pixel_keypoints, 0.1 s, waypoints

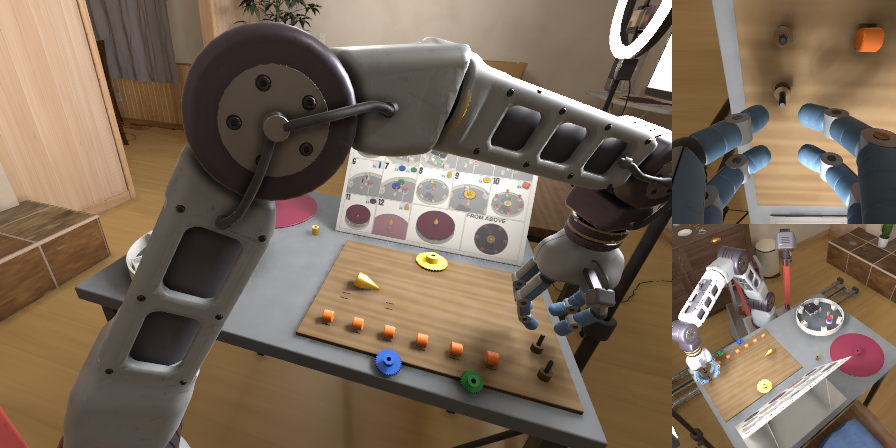R 313 135 501, 0 80 60, -97 -16 21, 22, tips 18 -19 146, 18 19 146, -18 19 146, -18 -19 146. Base. Camera 1168, 5 -88 -48

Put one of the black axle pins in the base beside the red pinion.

R735561522713650520691644516t500502500i500500501m500500501r500501500 B500500500
